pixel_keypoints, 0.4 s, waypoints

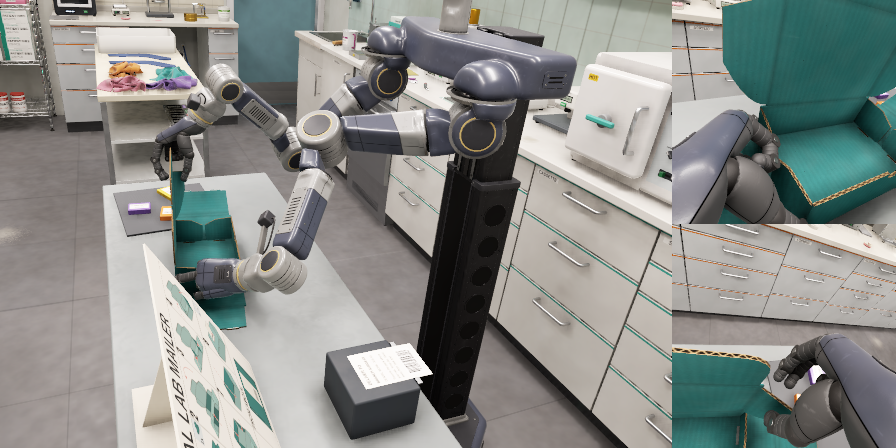R -368 -112 1239, -6 97 24, -99 -9 14, 32, tips 15 23 125, 24 70 125, 7 70 125, -10 40 66, -21 39 59. L -249 107 1133, -22 23 95, 98 6 21, 85, tips 15 12 122, 21 -42 64, -3 -134 118, -10 -38 59, -24 -74 109. Base. Camera 1519, 7 -89 -46

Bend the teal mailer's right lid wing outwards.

R337347500346427501331425499t500509500i500492500m500492500r500500500l500500500 L380566502402580501358578504t498497501i500500500m502510506r500499501l489496500 B500500500
